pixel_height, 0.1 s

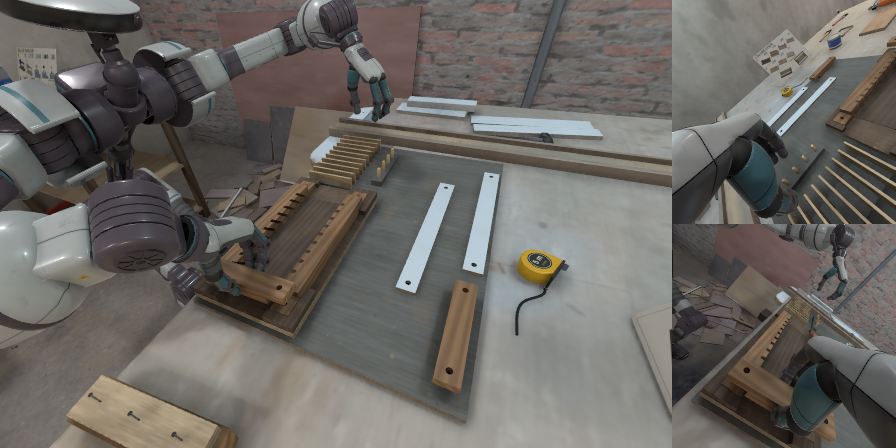R -207 434 374, 3 100 -1, 42 0 91, 33, tips 21 31 153, 29 85 155, 5 85 154. L 64 340 890, 0 100 1, -70 0 72, 54, tips 21 -21 153, 29 -95 155, 6 -95 154. Base. Camera 525, -5 65 76, 100 8 0

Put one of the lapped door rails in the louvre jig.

R244278081501499500485t503535488i500476493m500487496 L366110186t500501500i500500500m500500500 B500500500
